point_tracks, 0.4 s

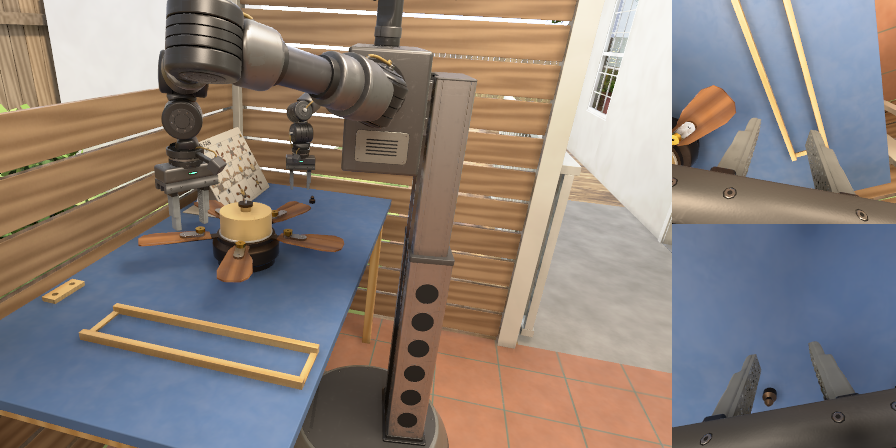R -141 -148 1774, -5 92 39, -99 -1 -12, 52. L -298 -8 929, -6 92 39, -71 24 -66, 48. Base. Camera 1436, 6 -92 -39
0: (299.7, 155.2, 1.727)
1: (308.1, 185.4, 1.778)
2: (289.8, 185.0, 1.769)
10: (185.2, 162.3, 0.882)
11: (173.6, 223.3, 0.906)
12: (204.5, 215.5, 0.951)
base: (0.000, 0.000, 0.000)

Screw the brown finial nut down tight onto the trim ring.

0: (309.9, 156.8, 1.839)
1: (317.5, 185.3, 1.889)
2: (300.2, 184.9, 1.881)
